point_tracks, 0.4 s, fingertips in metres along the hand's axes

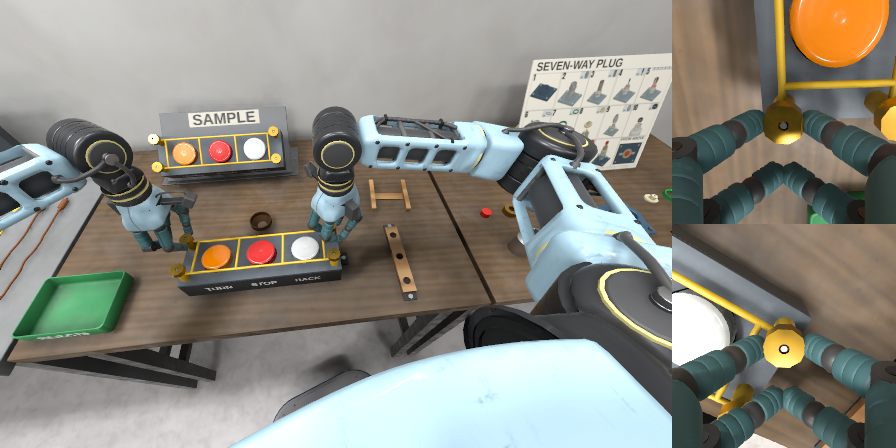R -1 14 527, 0 60 80, 79 -49 37, 19, tips 18 -17 130, 19 18 131, -19 6 127, -19 -7 127. L -329 31 514, 0 60 80, 7 80 -59, 19, tips 19 17 131, 19 -18 131, -19 -6 127, -19 6 127. Base. Camera 525, 0 -60 -80
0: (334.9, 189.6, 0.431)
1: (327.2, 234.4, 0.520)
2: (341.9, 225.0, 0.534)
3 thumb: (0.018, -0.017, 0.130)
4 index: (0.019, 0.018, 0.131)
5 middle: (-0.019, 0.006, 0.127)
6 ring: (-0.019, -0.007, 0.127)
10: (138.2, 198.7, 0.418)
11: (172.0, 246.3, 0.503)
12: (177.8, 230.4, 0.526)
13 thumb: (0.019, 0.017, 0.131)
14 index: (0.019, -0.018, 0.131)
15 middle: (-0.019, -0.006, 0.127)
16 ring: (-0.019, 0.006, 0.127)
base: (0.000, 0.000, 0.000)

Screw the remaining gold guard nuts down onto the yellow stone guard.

0: (337.5, 187.0, 0.434)
1: (331.5, 235.0, 0.519)
2: (342.1, 220.1, 0.542)
3 thumb: (0.018, -0.020, 0.130)
4 index: (0.019, 0.020, 0.131)
5 middle: (-0.019, 0.008, 0.127)
6 ring: (-0.019, -0.009, 0.127)
10: (137.2, 201.3, 0.414)
11: (175.6, 249.2, 0.498)
12: (173.6, 232.6, 0.522)
13 thumb: (0.019, 0.020, 0.131)
14 index: (0.019, -0.020, 0.131)
15 middle: (-0.019, -0.009, 0.127)
16 ring: (-0.019, 0.008, 0.127)
